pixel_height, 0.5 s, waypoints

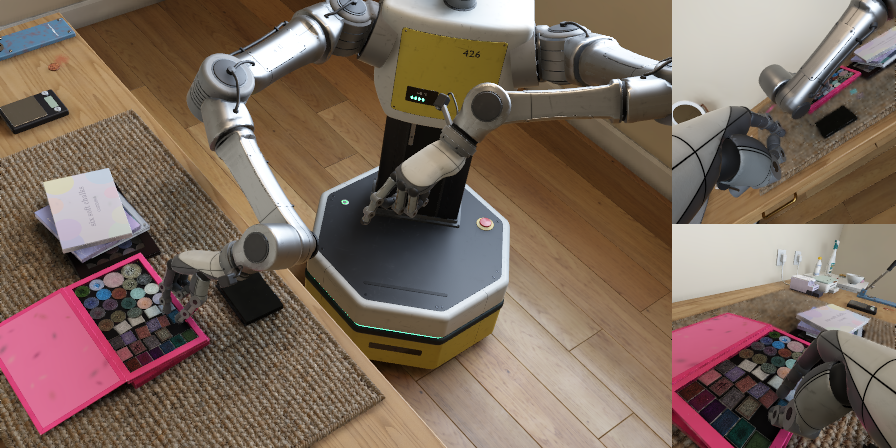R -182 1280 978, -32 89 -31, -79 -8 61, 3, tips 16 37 134, 17 65 135, 6 47 81, -11 43 72. L 197 1134 1098, -14 99 -10, 78 17 61, 0, tips 27 -85 102, 31 -119 131, 6 -44 71, -10 -41 63. Camera 1319, 5 73 68, 100 -8 0

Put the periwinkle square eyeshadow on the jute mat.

R173311036500500500501t500500500i500500500m500500500r500500500 Lt500500500i500500500m500500499r500500500
